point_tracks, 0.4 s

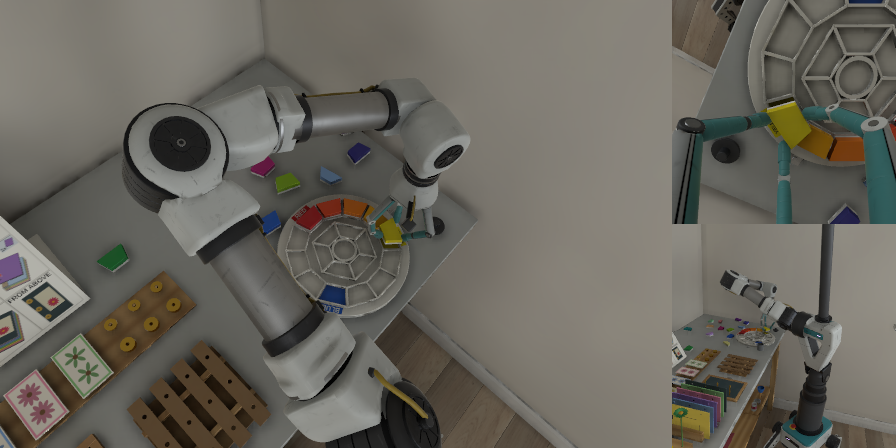R 120 11 869, -8 46 88, -73 -63 26, 39, tips 0 -23 198, 28 14 200, -19 12 199. Base. Camera 818, 7 -46 -88
0: (407.3, 198.2, 0.763)
1: (405.0, 237.4, 0.862)
2: (382.9, 219.3, 0.877)
3: (0.000, -0.023, 0.198)
4: (0.028, 0.014, 0.200)
5: (-0.019, 0.012, 0.199)
base: (0.000, 0.000, 0.000)

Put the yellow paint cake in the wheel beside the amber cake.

0: (406.6, 201.8, 0.775)
1: (401.7, 237.9, 0.875)
2: (385.5, 224.4, 0.887)
3: (0.000, -0.020, 0.198)
4: (0.020, 0.011, 0.199)
5: (-0.015, 0.012, 0.199)
